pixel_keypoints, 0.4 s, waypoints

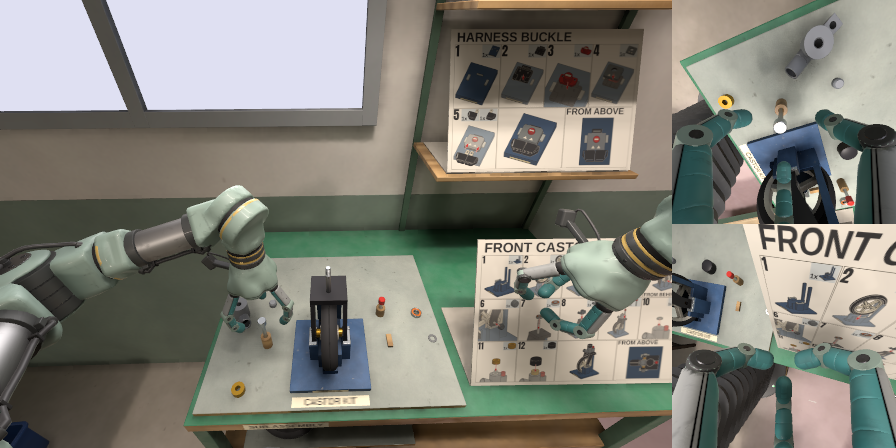R 331 129 471, -26 56 78, 91 42 0, 26, tips 0 -21 133, 18 10 132, -18 10 132. L -151 179 579, 0 80 59, -21 -58 79, 78, tips 0 47 147, 41 -24 147, -41 -24 147. Base. Camera 614, 0 -80 -60

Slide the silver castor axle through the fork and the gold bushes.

R770567498684605499711624499i500500500m500500500 L415569501425602505426665497t500500500i500500500m499500500 B499500500
